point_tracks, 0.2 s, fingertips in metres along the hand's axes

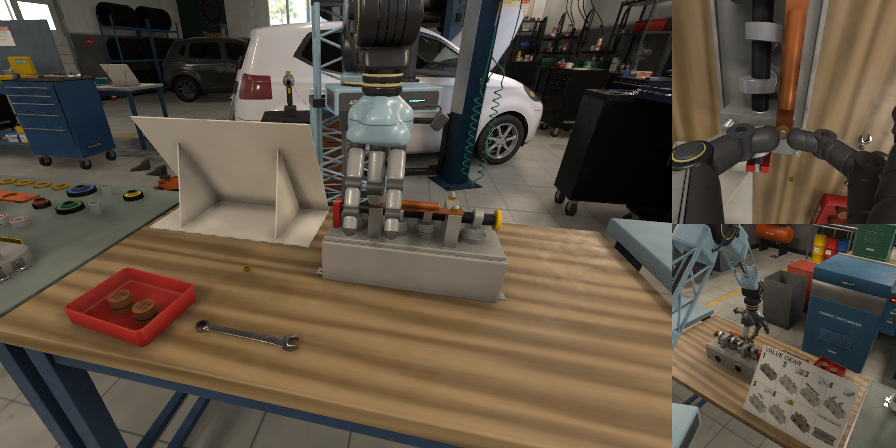R 71 -43 575, 1 87 48, -18 48 -86, 6, tips 0 -16 157, 30 115 165, 0 13 159, -30 111 167. Base. Camera 394, 0 -88 -47
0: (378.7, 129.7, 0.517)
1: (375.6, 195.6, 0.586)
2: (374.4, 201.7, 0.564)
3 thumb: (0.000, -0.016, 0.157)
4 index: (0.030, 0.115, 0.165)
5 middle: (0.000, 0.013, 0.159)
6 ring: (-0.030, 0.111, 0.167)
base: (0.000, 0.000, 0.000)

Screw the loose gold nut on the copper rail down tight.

0: (378.6, 130.3, 0.519)
1: (378.0, 197.1, 0.584)
2: (372.7, 201.1, 0.569)
3 thumb: (0.000, -0.010, 0.154)
4 index: (0.030, 0.108, 0.169)
5 middle: (0.000, 0.004, 0.155)
6 ring: (-0.030, 0.103, 0.172)
